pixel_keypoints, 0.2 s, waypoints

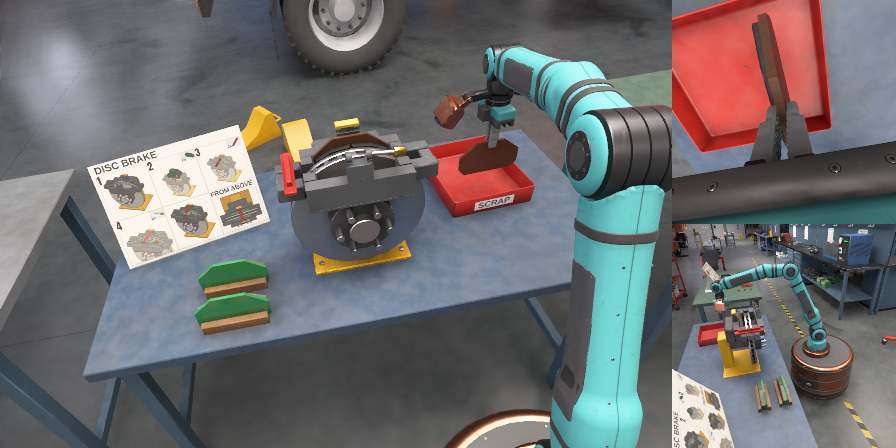R 432 -229 1197, 9 74 67, 21 64 -74, 8. Base. Camera 861, -10 -74 -67

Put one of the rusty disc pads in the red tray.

R659325510651380506654385512 B500500500
